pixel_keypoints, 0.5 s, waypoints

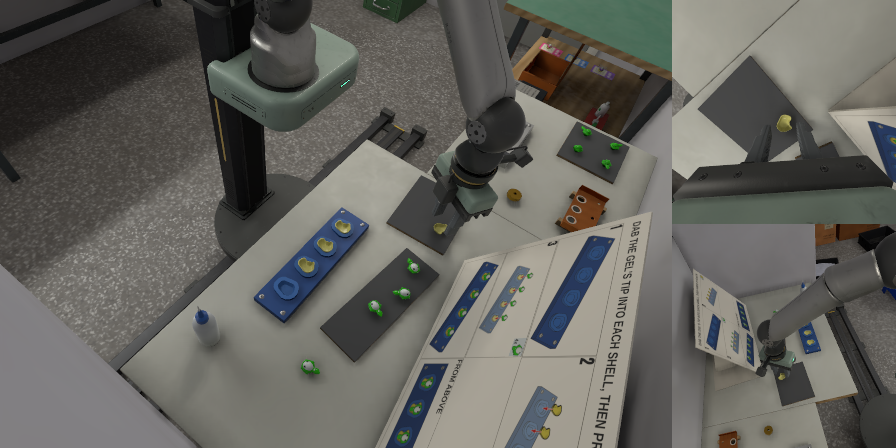R 197 -8 764, -10 58 81, 37 78 -51, 35. Base. Camera 636, 10 -58 -81

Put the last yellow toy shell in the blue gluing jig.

R627436522597483519612518519
